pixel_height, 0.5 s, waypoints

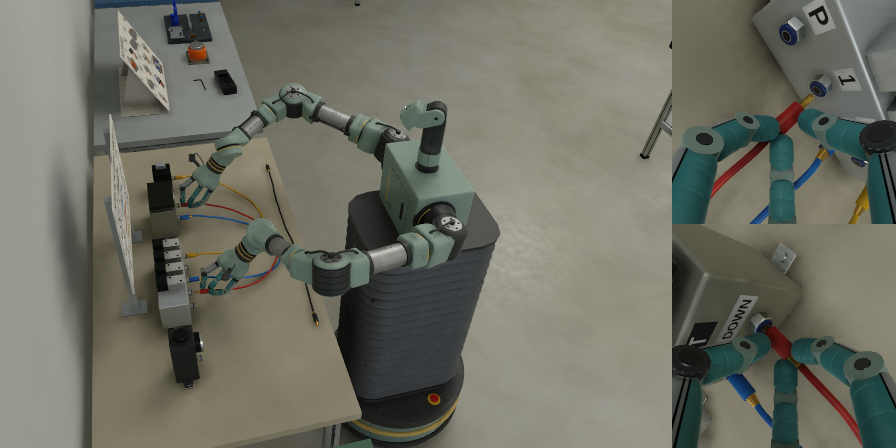R -410 1339 1557, -57 80 -21, 75 61 26, 13, tips 0 -20 147, 11 9 147, -8 6 146. L -286 1343 1190, -64 76 -16, -73 -66 -18, 12, tips 0 20 146, 10 -7 145, -7 -6 145. Base. Camera 1400, 4 67 74, 100 -6 0

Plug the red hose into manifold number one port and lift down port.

R187201061500501501487t500500500i491495496m509494494 L210286057500500500488t500500500i490500496m511501495 B499500500
